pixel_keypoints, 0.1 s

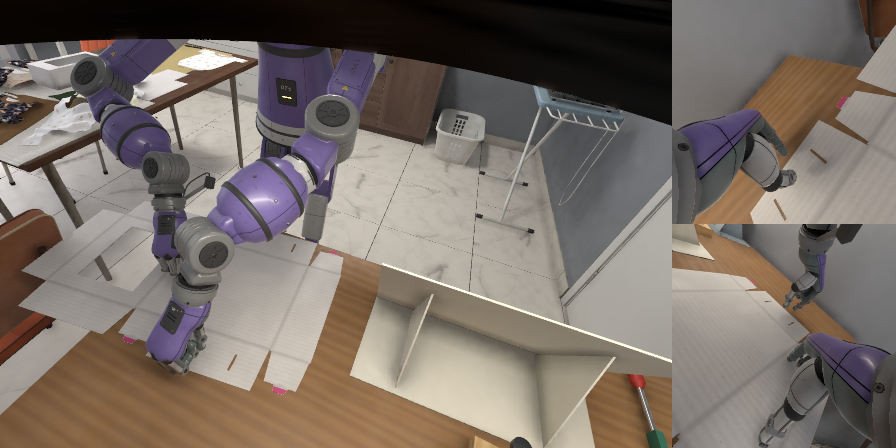R -330 100 744, -3 75 66, 11 66 -74, 73, tips 15 -13 123, 15 106 123, 6 43 75, -10 40 66. L -252 225 577, 6 70 71, 56 -61 55, 13, tips 15 -27 124, 15 -67 125, 6 -44 74, -10 -40 66. Base. Camera 607, 10 -75 -66

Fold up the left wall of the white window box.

R338509513357546508348590516t511501501i498495502m500500500r500500500 L323642500363680502344708497t500500500i500500500m500500500r500500500 B500500500
